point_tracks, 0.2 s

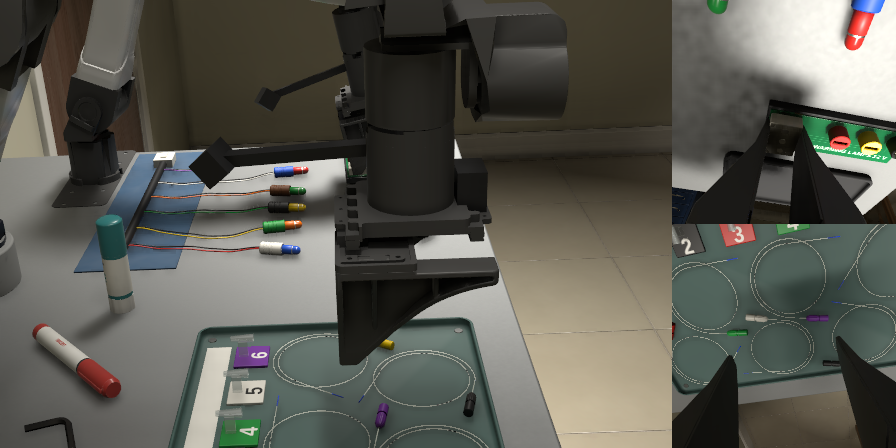R 8 67 650, 4 92 40, 0 -40 92, 75. L 25 -78 1189, 24 88 41, -3 -41 91, 21. Camera 447, -5 -91 -42
0: (341.2, 157.4, 0.602)
1: (348.2, 355.4, 0.607)
2: (346.1, 287.7, 0.694)
10: (332.6, 72.9, 1.140)
11: (354.1, 156.2, 1.208)
12: (355.6, 167.5, 1.170)

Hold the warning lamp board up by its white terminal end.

0: (339.6, 160.6, 0.606)
1: (344.5, 356.7, 0.613)
2: (344.7, 288.0, 0.699)
10: (328.9, 68.2, 1.134)
11: (350.6, 153.2, 1.198)
12: (350.9, 162.1, 1.170)
